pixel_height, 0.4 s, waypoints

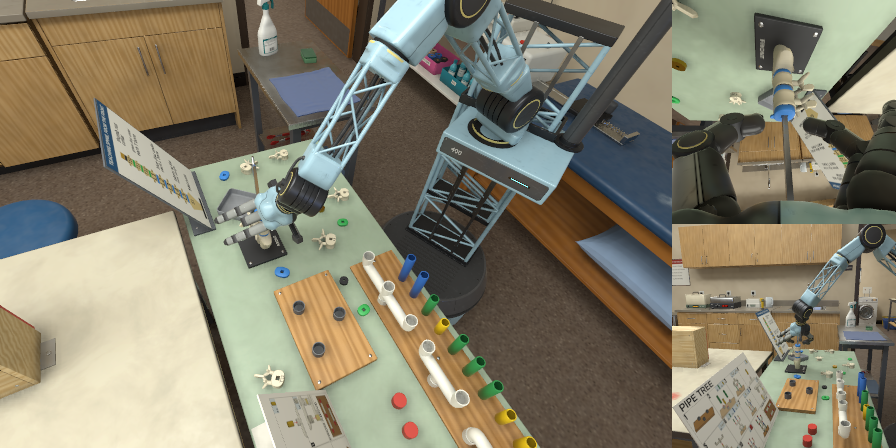R -136 744 616, -40 81 43, -81 -9 -58, 47, tips 0 -36 158, 30 124 157, 0 34 160, -30 124 157. Base. Camera 934, 6 78 62, 100 -8 0

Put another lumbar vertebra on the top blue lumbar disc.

R282217189480485478513t500493509i500499500m500506508r500500500 B501500500
